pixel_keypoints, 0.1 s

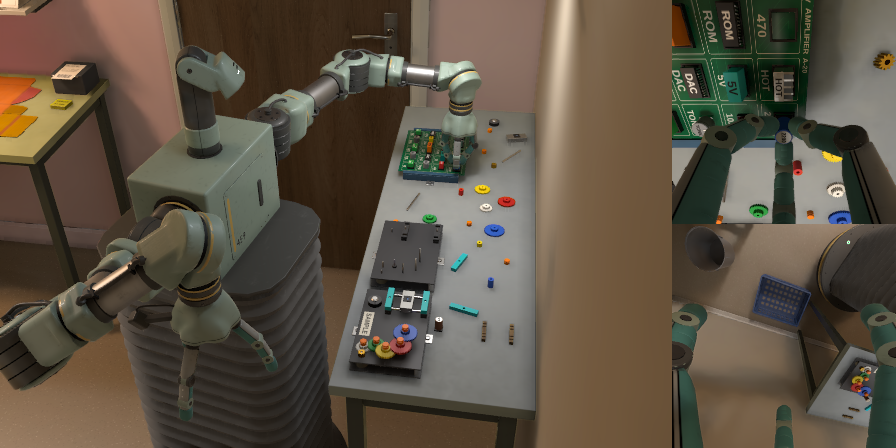R -177 214 1152, 4 81 59, 38 -56 74, 142, tips 0 -82 147, 71 41 147, -71 41 147. L 324 -169 2107, 3 81 58, 95 -21 23, 12, tips 0 13 146, 12 -7 146, -13 -7 146. Base. Camera 1164, -4 -81 -59

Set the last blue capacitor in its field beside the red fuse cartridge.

R368626500t500500500 L622345500623404499616405501t500499500i497501499m502501499 B500500500
